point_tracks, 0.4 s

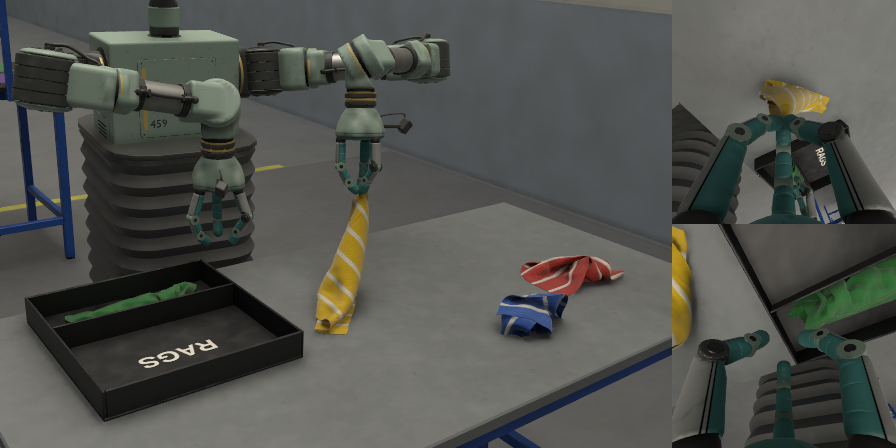R -212 19 1432, -4 94 35, -95 -15 29, 38, tips 0 -27 147, 23 13 146, -23 13 146. L 46 -71 1507, 0 99 14, 69 10 -71, 0, tips 0 7 146, 6 -6 147, -6 -4 147. Base. Camera 655, 4 -94 -34
0: (217.2, 170.1, 1.391)
1: (232.5, 236.0, 1.424)
2: (203.6, 231.2, 1.441)
3: (0.000, -0.027, 0.147)
4: (0.023, 0.013, 0.146)
5: (-0.023, 0.013, 0.146)
10: (359.4, 122.2, 1.490)
11: (362.7, 185.9, 1.500)
12: (355.2, 185.2, 1.514)
13: (0.000, 0.007, 0.146)
14: (0.006, -0.006, 0.147)
15: (-0.006, -0.004, 0.147)
base: (0.000, 0.000, 0.000)

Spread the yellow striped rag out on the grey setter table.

0: (217.1, 170.1, 1.391)
1: (232.5, 236.0, 1.424)
2: (203.6, 231.3, 1.441)
3: (0.000, -0.028, 0.147)
4: (0.024, 0.013, 0.146)
5: (-0.024, 0.013, 0.146)
10: (369.3, 141.3, 1.551)
11: (376.2, 203.5, 1.554)
12: (358.7, 199.8, 1.594)
13: (0.000, -0.018, 0.129)
14: (-0.024, 0.014, 0.120)
15: (0.024, 0.014, 0.120)
